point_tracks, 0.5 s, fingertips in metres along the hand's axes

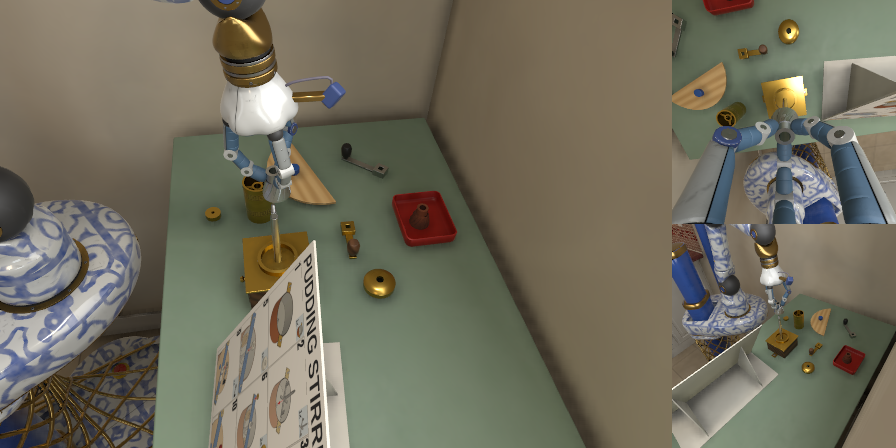R -85 -71 641, 6 65 75, -49 68 -55, 16, tips 0 -16 146, 15 9 145, -13 8 145. Base. Camera 699, 4 -66 -75
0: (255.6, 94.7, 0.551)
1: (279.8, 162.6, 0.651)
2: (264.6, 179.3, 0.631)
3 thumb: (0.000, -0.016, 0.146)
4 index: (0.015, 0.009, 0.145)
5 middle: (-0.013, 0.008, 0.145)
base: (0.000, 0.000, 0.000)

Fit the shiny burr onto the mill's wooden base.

0: (255.7, 101.5, 0.557)
1: (274.1, 171.5, 0.653)
2: (265.2, 181.1, 0.641)
3 thumb: (0.001, -0.002, 0.139)
4 index: (0.002, -0.004, 0.137)
5 middle: (-0.006, 0.003, 0.142)
